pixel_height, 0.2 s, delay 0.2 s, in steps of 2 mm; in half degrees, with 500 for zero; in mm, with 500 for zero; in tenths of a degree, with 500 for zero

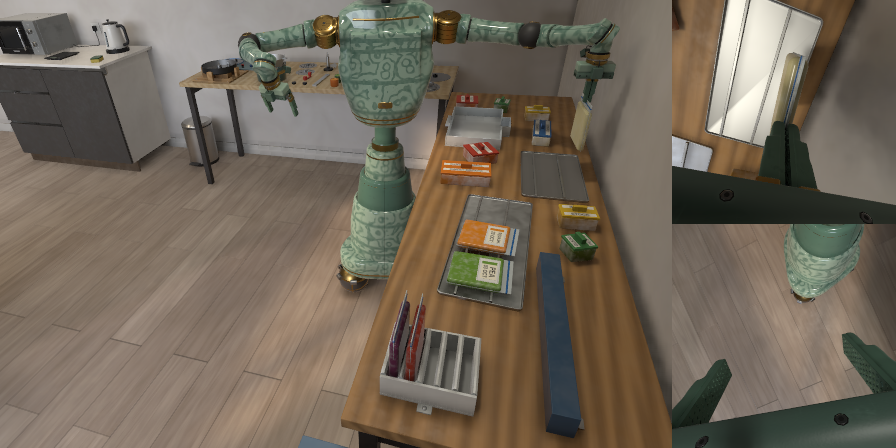R -241 608 1731, 17 94 30, 86 0 -50, 110. L 832 555 1541, 0 100 -1, 98 0 -22, 2. Base. Camera 1702, -3 55 83, 100 6 0

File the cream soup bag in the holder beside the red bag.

R282110547 L586097574500500500498 B534500486
